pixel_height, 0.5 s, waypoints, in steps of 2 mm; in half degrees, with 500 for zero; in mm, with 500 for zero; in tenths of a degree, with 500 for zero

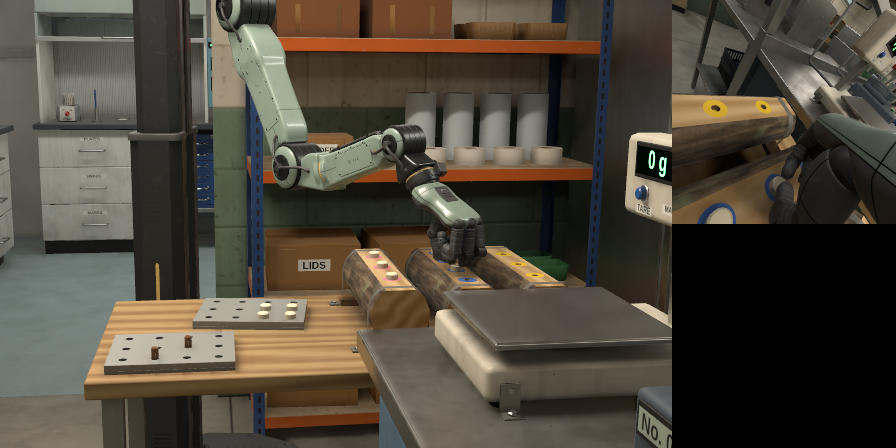R 230 384 1607, 1 100 -1, 67 -1 -74, 0, tips 22 42 126, 25 67 128, 8 52 86, -13 48 76. Base. Camera 1302, 0 18 98, 100 -1 0

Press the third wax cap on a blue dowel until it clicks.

R453256470501500501521t500487503i498517503m500501502r500500503 B500500500
